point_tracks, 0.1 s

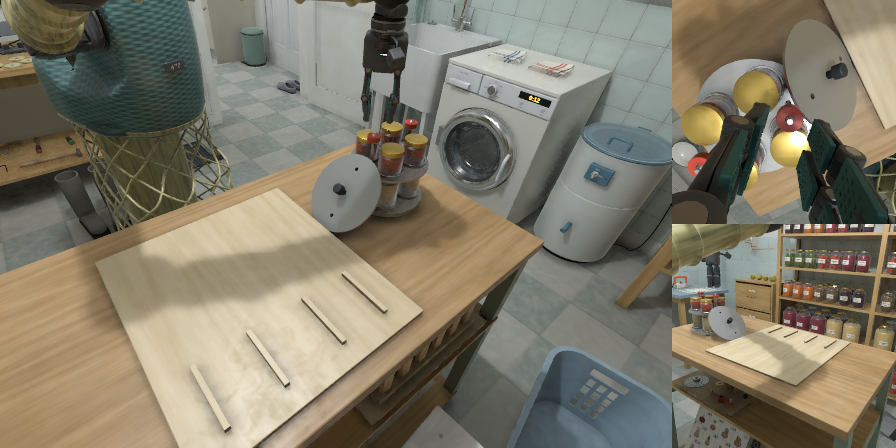R 92 -243 768, -2 76 65, -99 -11 9, 37. Base. Camera 565, 3 -76 -65
0: (384.5, 48.2, 0.690)
1: (391.5, 109.9, 0.765)
2: (364.8, 107.7, 0.770)
base: (0.000, 0.000, 0.000)

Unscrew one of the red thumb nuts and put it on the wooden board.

0: (381.4, 58.9, 0.698)
1: (388.5, 118.7, 0.775)
2: (362.1, 117.0, 0.777)
